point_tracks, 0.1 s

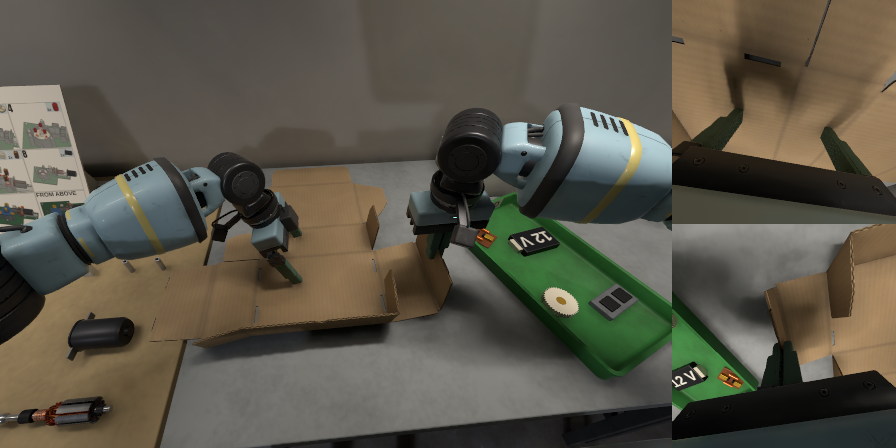R 171 46 521, 3 69 73, -99 9 -5, 2. L -82 60 609, 35 63 70, -9 -72 69, 109. Base. Head -5 46. Camera 497, 0 -69 -72
0: (451.3, 197.9, 0.434)
1: (439.9, 249.0, 0.522)
2: (427.5, 250.2, 0.521)
10: (264.2, 214.4, 0.526)
11: (294.7, 229.4, 0.654)
12: (294.2, 279.5, 0.565)
base: (0.000, 0.000, 0.000)
head: (-0.088, 0.804)

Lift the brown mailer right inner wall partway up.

0: (440.7, 186.2, 0.417)
1: (435.1, 240.7, 0.504)
2: (423.2, 242.3, 0.504)
10: (266.7, 221.8, 0.535)
11: (295.9, 234.6, 0.664)
12: (295.8, 285.5, 0.575)
